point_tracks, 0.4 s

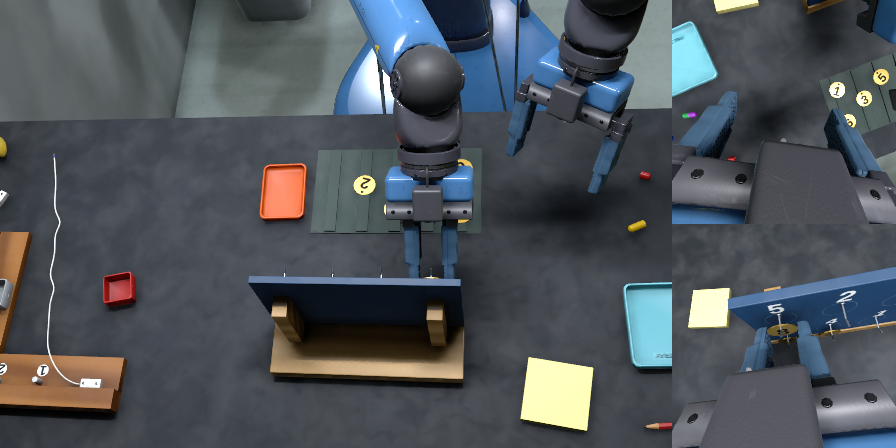R 111 57 980, 6 94 33, -98 0 18, 29. L 255 -73 978, -10 77 64, -80 -44 40, 94. Camera 1883, -16 -42 -89
0: (428.5, 172.2, 0.941)
1: (452.4, 272.3, 0.976)
2: (409.9, 271.9, 0.985)
10: (585.2, 68.1, 0.902)
11: (511.9, 140.3, 1.001)
12: (601.8, 180.4, 0.955)

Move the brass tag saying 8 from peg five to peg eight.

0: (427.1, 172.9, 0.920)
1: (449.0, 266.0, 0.975)
2: (413.4, 265.8, 0.983)
10: (585.3, 68.5, 0.902)
11: (512.0, 140.6, 1.001)
12: (601.9, 180.7, 0.955)
